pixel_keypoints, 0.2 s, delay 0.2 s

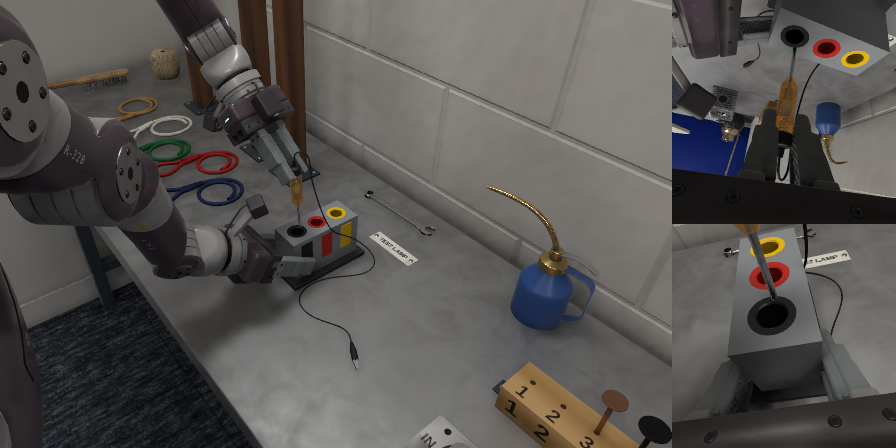R -69 51 877, 66 7 75, 63 49 -60, 58. L -65 -77 788, 52 85 10, 64 -47 60, 16. Camera 620, 1 -79 -62

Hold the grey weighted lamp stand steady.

R400541500446528497470561504 L411324506459423500449431513
